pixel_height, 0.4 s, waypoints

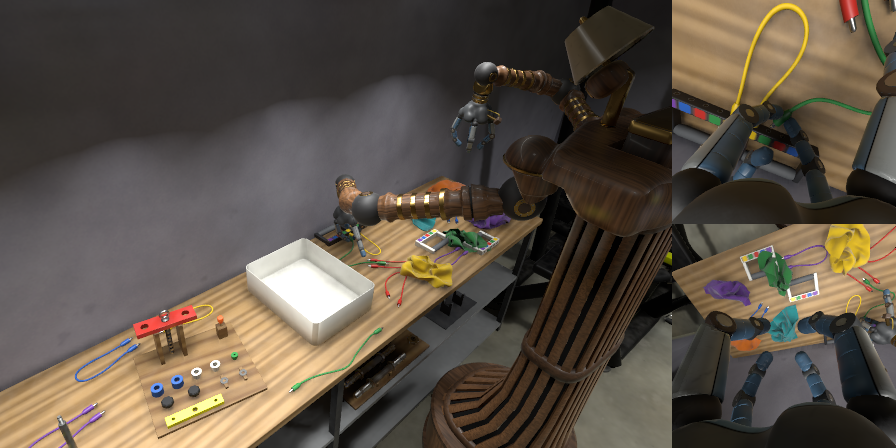R 572 686 1700, 2 100 8, -96 -1 28, 60, tips 0 -40 179, 40 0 179, 0 39 179, -39 0 179. L 125 1129 1648, 15 98 10, 34 4 -94, 163, tips 0 149 155, 15 0 180, 0 -34 132, -13 0 180. Base. Camera 1170, 3 54 84, 100 -5 0

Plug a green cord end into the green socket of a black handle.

R468143484500499500500t500500500i501500500m500500499r500500500 L351236041502469491501t500500500i488500494m500500500r515500492 B500500500
